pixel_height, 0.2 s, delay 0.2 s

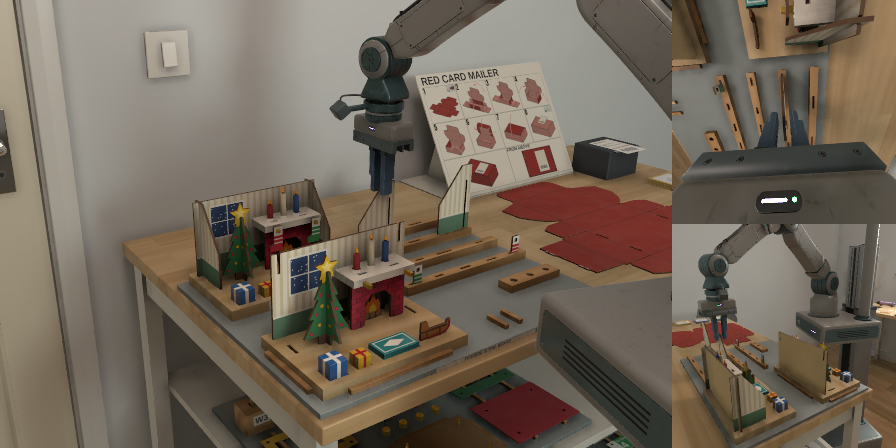R 83 400 1225, 0 100 0, -57 0 82, 16. Camera 549, 0 36 93, 100 -1 0

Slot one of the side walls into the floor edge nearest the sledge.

R380192136500500500500
